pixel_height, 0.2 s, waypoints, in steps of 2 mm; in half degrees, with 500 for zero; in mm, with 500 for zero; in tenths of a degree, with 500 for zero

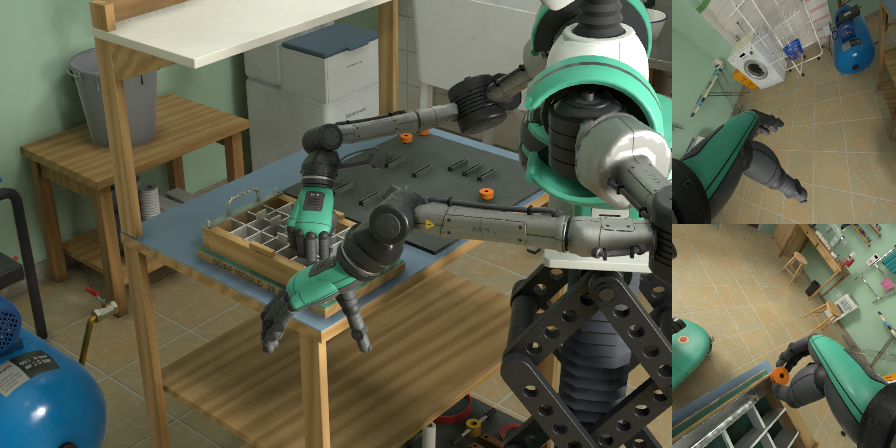R -51 936 1621, 1 100 1, -20 1 -98, 23, tips 15 28 125, 24 65 125, 7 66 125, -10 40 62, -21 39 56. L -44 764 1135, 0 100 0, 98 0 -22, 96, tips 15 12 123, 21 -106 124, 4 -106 125, -13 -107 122, -28 -104 102. Base. Camera 1833, -1 47 88, 100 3 0

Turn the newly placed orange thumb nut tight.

R322265448500559500485t500512497i499496499m500494498r500500497l500500499 L319338534 B500500500
